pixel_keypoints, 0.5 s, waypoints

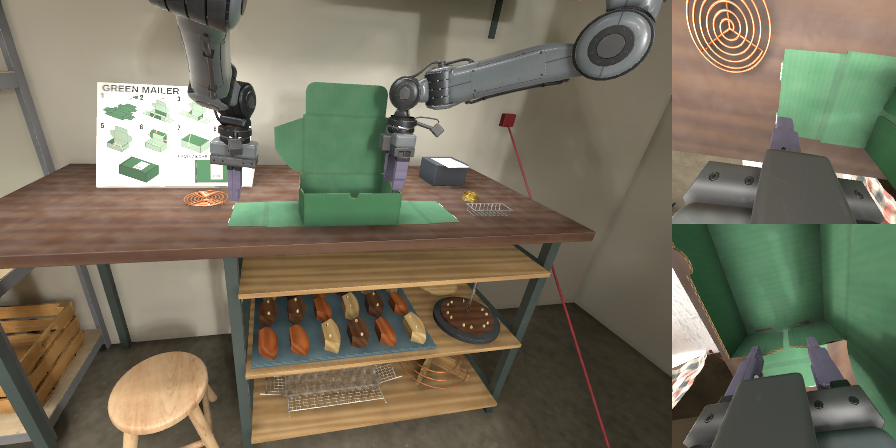R 146 -110 824, -6 90 43, -15 -43 89, 62. L -234 -69 750, -13 89 43, 99 8 14, 0. Base. Camera 336, 6 -90 -43

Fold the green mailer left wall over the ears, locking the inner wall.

R564369497563450493551433501 L385385536389460531381458532 B500500500
